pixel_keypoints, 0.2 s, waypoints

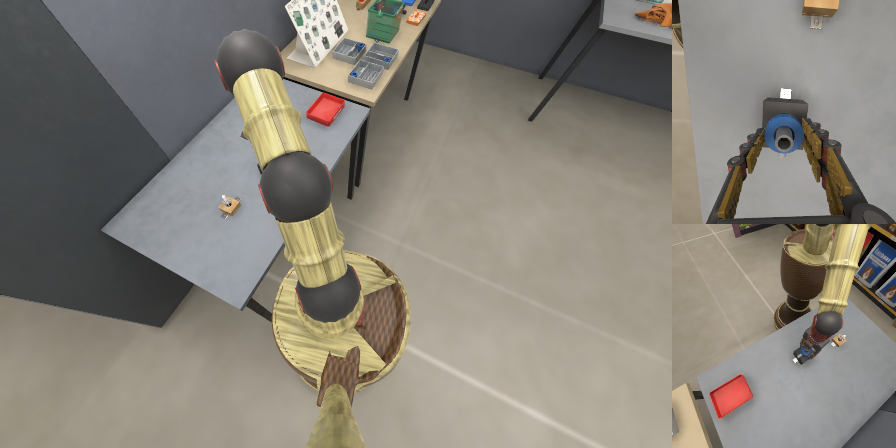R -270 -285 1078, 0 46 89, -94 -31 16, 57. Camera 936, 0 -46 -89

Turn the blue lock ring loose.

R425358500440391508424394493
